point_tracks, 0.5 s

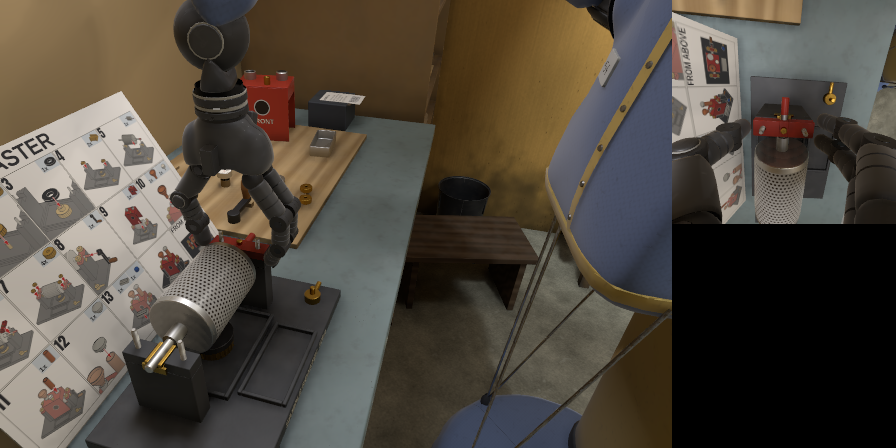R -131 21 631, -1 83 55, 96 16 -22, 86, tips 0 -55 176, 15 53 178, -15 53 178. Camera 1293, 3 -84 -55
0: (227.6, 157.8, 0.564)
1: (202.9, 232.2, 0.642)
2: (274.5, 244.8, 0.619)
3: (0.000, -0.055, 0.176)
4: (0.015, 0.053, 0.178)
5: (-0.015, 0.053, 0.178)

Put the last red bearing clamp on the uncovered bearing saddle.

0: (226.8, 149.4, 0.559)
1: (201.1, 225.3, 0.637)
2: (275.2, 238.2, 0.614)
3: (0.000, -0.056, 0.176)
4: (0.015, 0.054, 0.178)
5: (-0.015, 0.055, 0.178)
